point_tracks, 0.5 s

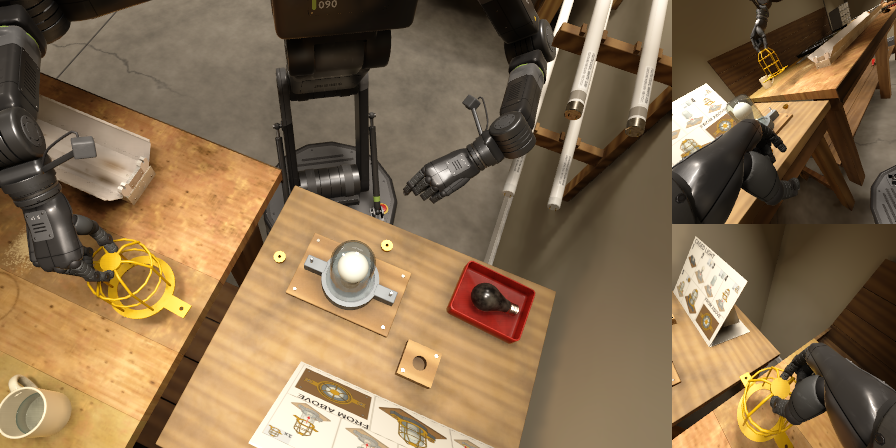R -355 58 719, 25 38 89, 7 91 -41, 15, tips 15 26 124, 15 66 125, 7 44 63, -10 42 57, -22 42 51. L 180 -80 1016, -39 38 84, 80 -32 51, 27, tips 15 -18 124, 16 -76 125, 6 -44 74, -10 -40 66, -22 -39 60. Base. Camera 947, 4 -40 -91
0: (45.2, 232.6, 0.612)
1: (109.0, 250.0, 0.726)
2: (106.0, 270.9, 0.712)
3: (0.015, 0.026, 0.124)
4: (0.015, 0.066, 0.125)
5: (0.007, 0.044, 0.063)
6: (-0.010, 0.042, 0.057)
7: (-0.022, 0.042, 0.051)
10: (449.0, 159.9, 0.915)
11: (424.0, 183.6, 1.028)
12: (408.9, 189.6, 1.004)
13: (0.015, -0.018, 0.124)
14: (0.016, -0.076, 0.125)
15: (0.006, -0.044, 0.074)
16: (-0.010, -0.040, 0.066)
17: (-0.022, -0.039, 0.060)
base: (0.000, 0.000, 0.000)

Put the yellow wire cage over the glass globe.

0: (58.1, 210.5, 0.559)
1: (124.6, 236.7, 0.670)
2: (123.1, 249.7, 0.662)
3: (0.017, 0.045, 0.118)
4: (0.018, 0.047, 0.119)
5: (0.007, 0.045, 0.063)
6: (-0.010, 0.043, 0.056)
7: (-0.021, 0.042, 0.051)
10: (449.1, 159.8, 0.915)
11: (424.1, 183.6, 1.028)
12: (408.9, 189.6, 1.004)
17: (-0.021, -0.039, 0.059)
